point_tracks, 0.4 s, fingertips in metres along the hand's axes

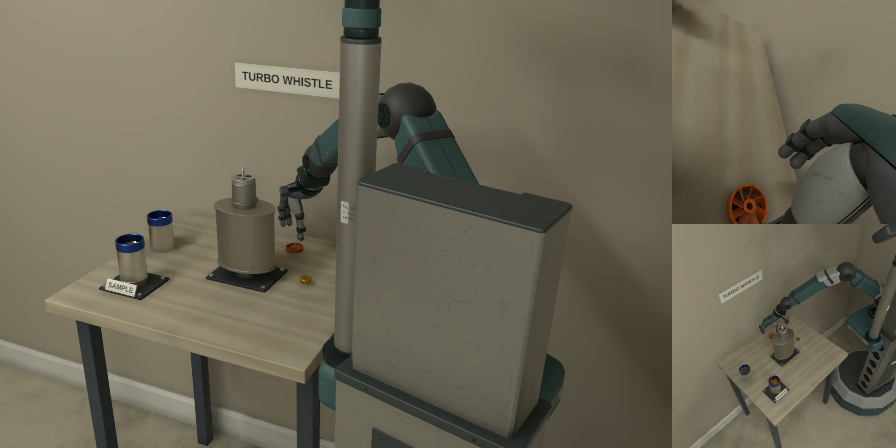R -105 10 1577, -2 91 41, -47 -37 80, 71, tips 15 3 124, 21 90 126, 4 90 125. Base. Camera 1458, 2 -92 -40
0: (291.5, 180.5, 1.527)
1: (299.8, 234.3, 1.541)
2: (283.9, 219.9, 1.613)
3 thumb: (0.015, 0.003, 0.124)
4 index: (0.021, 0.090, 0.126)
5 middle: (0.004, 0.090, 0.125)
base: (0.000, 0.000, 0.000)

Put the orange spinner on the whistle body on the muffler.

0: (292.1, 185.5, 1.533)
1: (300.3, 239.0, 1.546)
2: (284.5, 224.6, 1.619)
5 middle: (0.004, 0.091, 0.125)
